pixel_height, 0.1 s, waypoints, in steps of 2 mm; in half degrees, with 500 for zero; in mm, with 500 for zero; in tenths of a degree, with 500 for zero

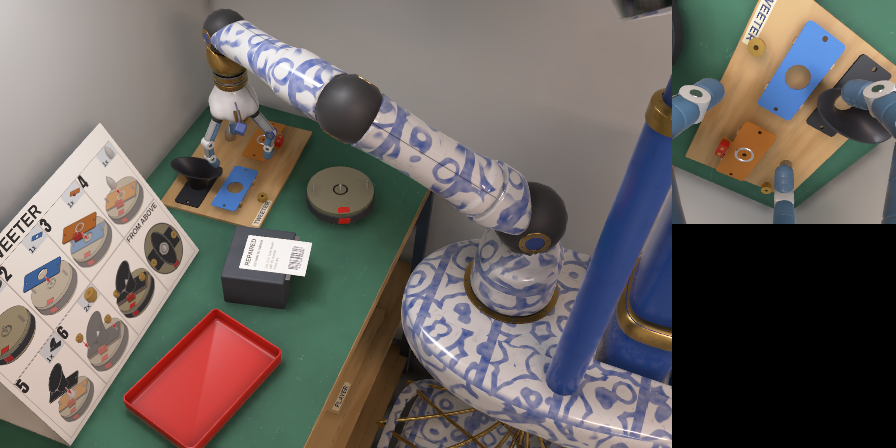R -170 1005 1114, 1 100 -2, -96 2 28, 95, tips 0 -57 147, 48 28 147, -47 27 147. Base. Camera 1946, 1 74 67, 100 -1 0

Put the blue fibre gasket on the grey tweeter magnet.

R226153460500505501496t500500500i498498500m502498500 B500500500
